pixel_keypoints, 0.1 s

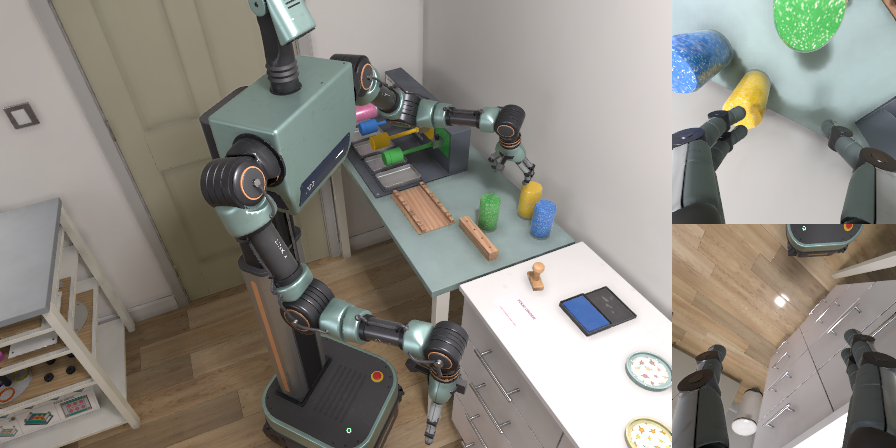R 231 403 1090, 10 74 66, 48 -62 62, 126, tips 0 -75 146, 12 74 147, -12 74 147. L 550 -159 1561, 30 53 79, -76 -37 53, 83, tips 0 51 145, 12 -50 147, -12 -49 146. Base. Camera 1976, -10 -74 -66

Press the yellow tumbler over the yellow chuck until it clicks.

R606728500t500500500i500500500m500500500 L688383501669419498702436494t500500500i500500500m500500500 B500500500
